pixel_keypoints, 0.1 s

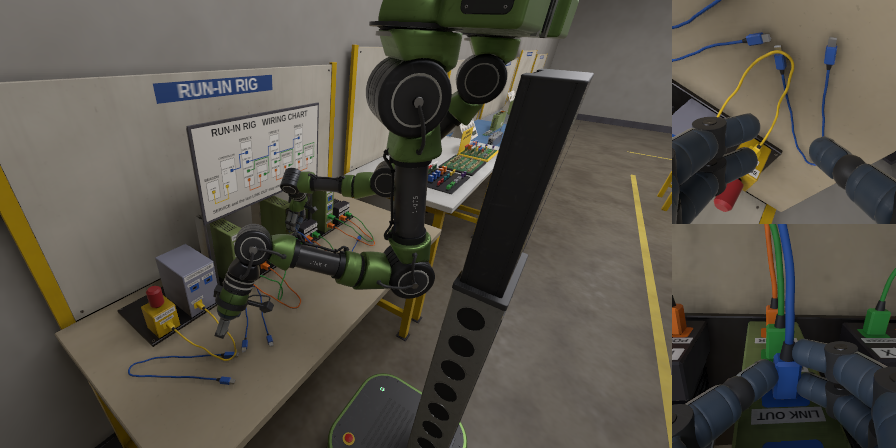R -166 17 1342, -18 87 46, -46 34 -82, 8, tips 0 -12 145, 12 13 146, -12 14 147. L -255 228 783, -32 62 72, -20 70 -69, 30, tips 0 24 145, 12 -23 146, -12 -23 147. Base. Camera 843, 5 -87 -50

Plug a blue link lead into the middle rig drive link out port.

R462464503459502499456504507t500515493i500487495m500484493 L398607501388653504396629498t500499500i500500500m500501500 B500500500
